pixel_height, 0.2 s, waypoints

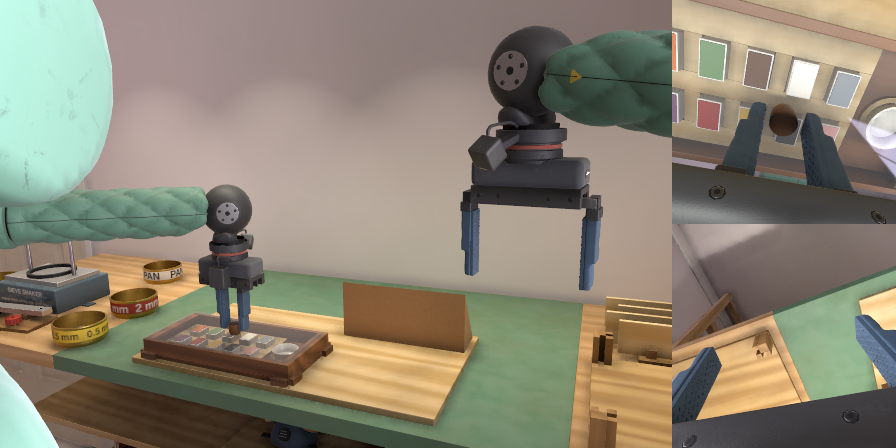R 201 171 584, 0 100 0, -84 0 55, 110. L -196 365 964, 0 100 0, 90 0 -43, 30. Camera 437, -1 19 98, 100 3 0

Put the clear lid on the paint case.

R525269266500500500500 L233301110500500500540
